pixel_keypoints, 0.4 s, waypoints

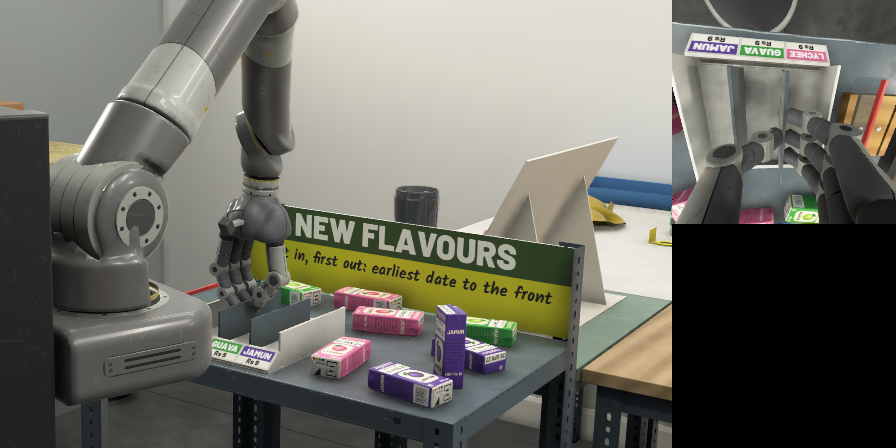R -141 120 1850, -10 96 25, -84 -22 50, 0, tips 0 -12 175, 30 9 178, 0 9 177, -30 9 177. Base. Camera 560, 3 -98 -20

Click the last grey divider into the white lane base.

R422512501419618501410613501t500520490i500490496m500489495r500489495 B500500500
